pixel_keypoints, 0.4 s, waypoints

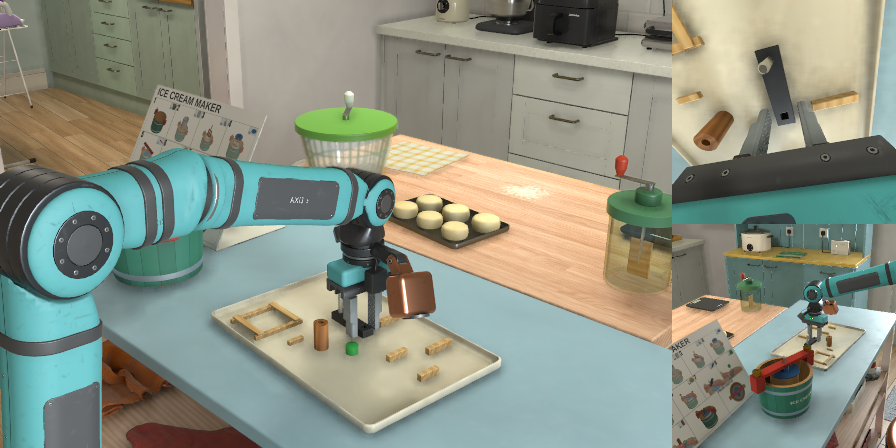R 44 166 1355, 2 93 38, 80 -24 54, 35. Camera 691, -1 -92 -38

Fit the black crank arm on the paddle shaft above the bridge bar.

R525552501520653508530647494
